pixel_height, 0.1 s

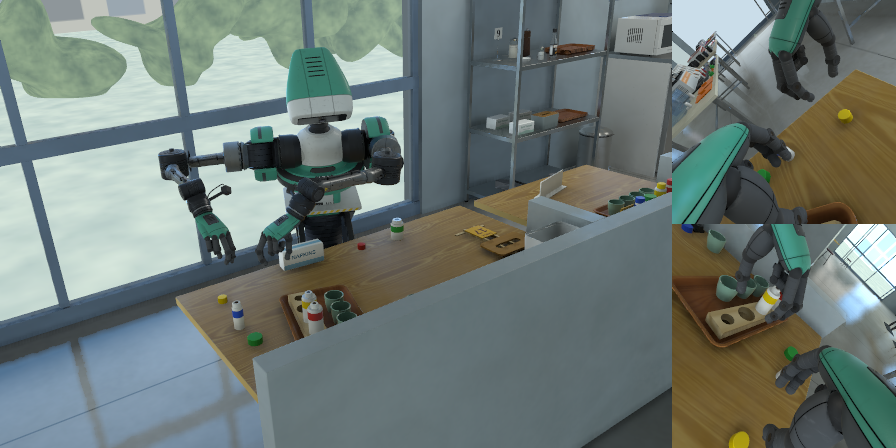R -372 763 1595, 4 100 -6, 62 -7 -78, 42, tips 16 19 124, 24 76 125, 7 76 125, -10 40 66, -21 39 59. L -215 756 1556, -6 100 -3, 89 7 45, 53, tips 14 -13 125, 24 -81 125, 6 -81 125, -10 -40 66, -22 -39 60. Base. Camera 913, -2 39 92, 100 6 0

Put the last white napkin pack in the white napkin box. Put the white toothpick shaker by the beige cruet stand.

R226267137499504500501t499499500i500500500m500500501r500500500l500500501 L276255153501518500501t500500500i500500500m500500500r500500500l501500499 B500500500
